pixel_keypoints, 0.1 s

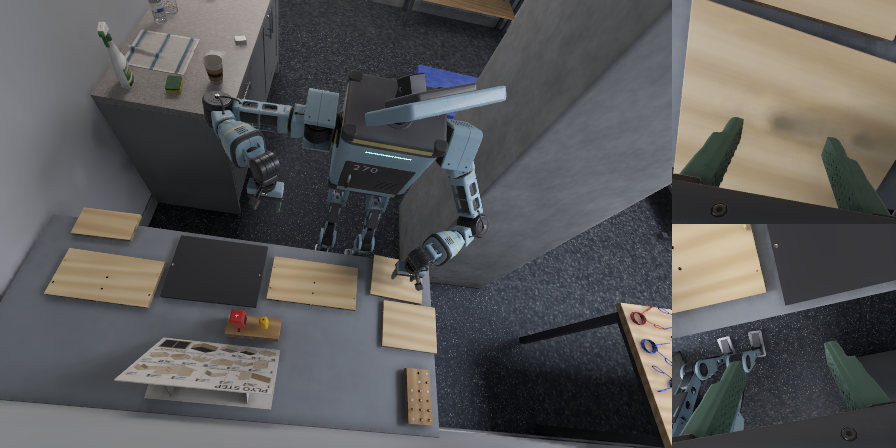R -243 -59 1122, -16 54 82, -99 -14 -10, 70. L 282 227 1360, -14 48 86, -99 -14 -8, 70. Base. Camera 2058, 15 -47 -87

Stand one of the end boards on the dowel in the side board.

R429441500 L574565513554578513574582512 B500500500
